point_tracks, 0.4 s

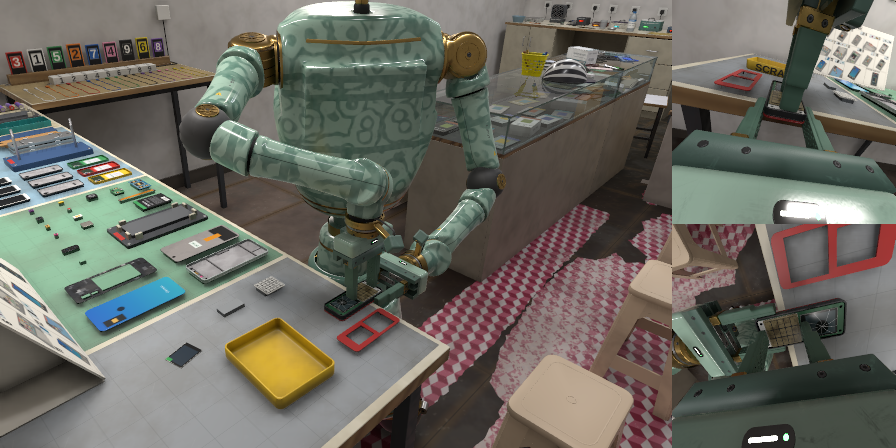R 49 117 915, -1 89 46, -70 33 -64, 46. L 61 134 936, -70 31 -65, -71 -34 61, 50. Base. Camera 559, 1 -88 -47
0: (363.1, 229.2, 0.859)
1: (372.4, 278.3, 0.936)
2: (349.1, 292.5, 0.894)
10: (404.7, 269.6, 1.013)
11: (353.6, 284.9, 0.957)
12: (380.8, 300.4, 0.914)
base: (0.000, 0.000, 0.000)

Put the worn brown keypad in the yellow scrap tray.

0: (362.9, 230.3, 0.861)
1: (371.0, 280.3, 0.934)
2: (350.6, 292.8, 0.897)
10: (404.6, 269.7, 1.013)
11: (355.2, 286.1, 0.954)
12: (378.9, 299.6, 0.917)
